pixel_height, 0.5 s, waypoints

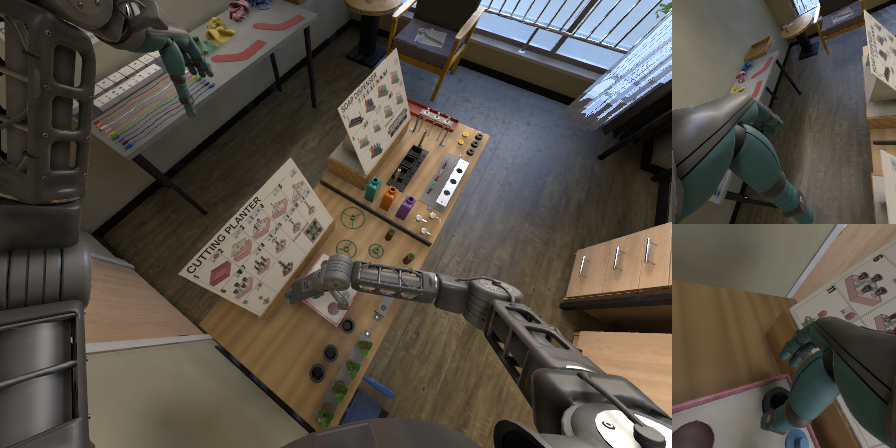R -95 778 84, -1 100 -2, -98 -1 -19, 69, tips 15 4 124, 24 89 126, 6 89 125, -10 40 62. L -270 294 421, 0 100 0, -1 0 -100, 96, tips 15 12 123, 21 -106 124, 4 -106 125, -13 -107 122. Base. Head -10 66. Camera 895, 0 91 41, 100 0 0

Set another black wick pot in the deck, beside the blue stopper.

R314362100501499499501t500500500i500500500m500500500r500500504 L198089600 E501500
